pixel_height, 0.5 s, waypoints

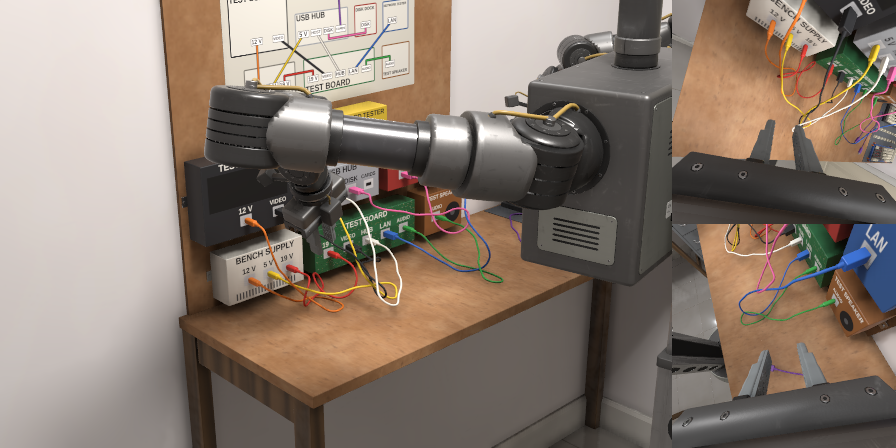R 361 614 1943, -47 82 -32, -52 3 85, 37. L -37 594 1532, 10 87 47, 63 -43 65, 26. Base. Camera 780, -1 35 94, 100 2 0

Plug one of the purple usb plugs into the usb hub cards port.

R539223059499425502500 L322239186 B500500500
